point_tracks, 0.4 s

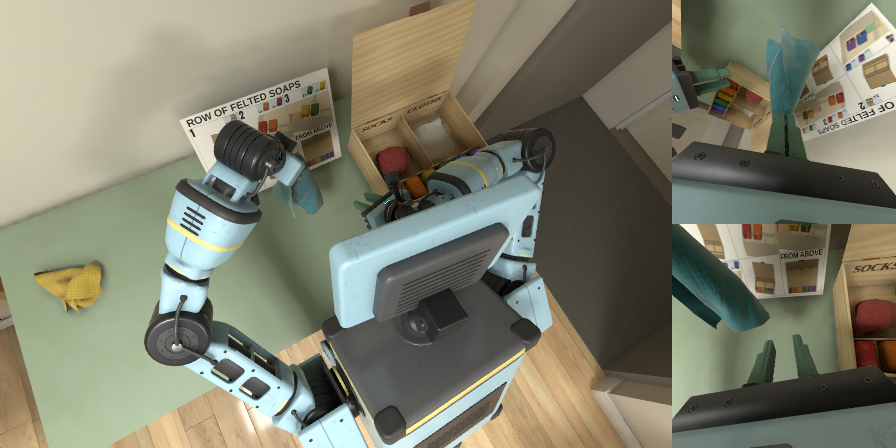R 70 -58 871, -51 -26 82, 76 -58 29, 25. L -93 -128 711, 18 -10 98, -80 -59 9, 2. Base. Camera 1868, 10 -30 -95
0: (393.3, 211.2, 0.772)
1: (355.9, 205.3, 0.864)
2: (369.1, 195.2, 0.877)
10: (268.2, 155.6, 0.593)
11: (285.7, 158.1, 0.712)
12: (294.1, 164.2, 0.710)
base: (0.000, 0.000, 0.000)

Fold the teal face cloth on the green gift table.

0: (388.3, 209.5, 0.775)
1: (349.4, 206.9, 0.863)
2: (361.1, 195.0, 0.876)
10: (274.3, 155.7, 0.594)
11: (287.3, 156.8, 0.713)
12: (297.0, 162.3, 0.712)
